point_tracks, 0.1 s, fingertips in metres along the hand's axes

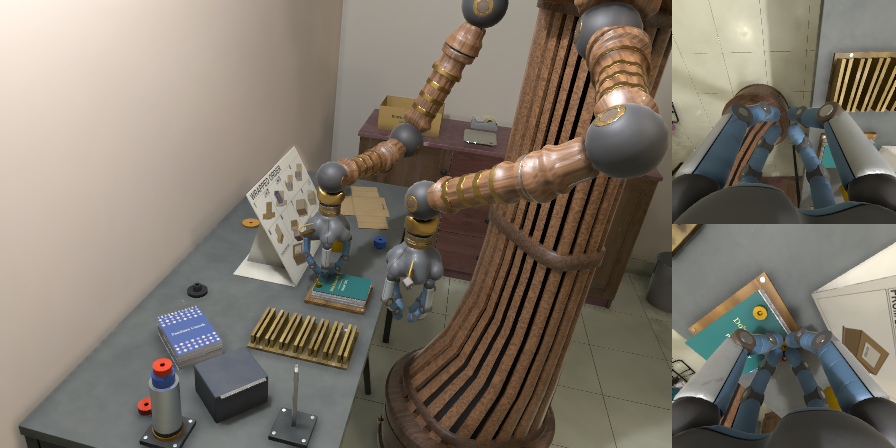R -32 128 1545, -8 89 46, 1 -46 89, 12, tips 0 -16 179, 16 0 179, 0 16 179, -15 -1 179. L 163 200 1259, -8 88 47, -87 17 -47, 22, tips 0 21 179, 20 0 179, 0 -20 179, -20 1 179. Base. Camera 878, 7 -88 -46
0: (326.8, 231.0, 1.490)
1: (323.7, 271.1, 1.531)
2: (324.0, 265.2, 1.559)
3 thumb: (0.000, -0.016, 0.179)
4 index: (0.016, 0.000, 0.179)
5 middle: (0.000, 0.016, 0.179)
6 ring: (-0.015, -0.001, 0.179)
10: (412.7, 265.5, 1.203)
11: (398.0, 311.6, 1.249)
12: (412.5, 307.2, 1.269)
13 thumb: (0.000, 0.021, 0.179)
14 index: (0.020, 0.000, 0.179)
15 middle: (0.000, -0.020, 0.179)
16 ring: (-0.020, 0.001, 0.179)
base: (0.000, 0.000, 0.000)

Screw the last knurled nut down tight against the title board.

0: (326.8, 231.0, 1.490)
1: (324.4, 271.2, 1.531)
2: (323.4, 265.1, 1.559)
3 thumb: (0.000, -0.017, 0.179)
4 index: (0.017, 0.000, 0.179)
5 middle: (0.000, 0.017, 0.179)
6 ring: (-0.016, -0.001, 0.179)
10: (412.7, 265.5, 1.203)
11: (398.1, 311.7, 1.249)
12: (412.5, 307.3, 1.268)
13 thumb: (0.000, 0.020, 0.178)
14 index: (0.020, -0.001, 0.178)
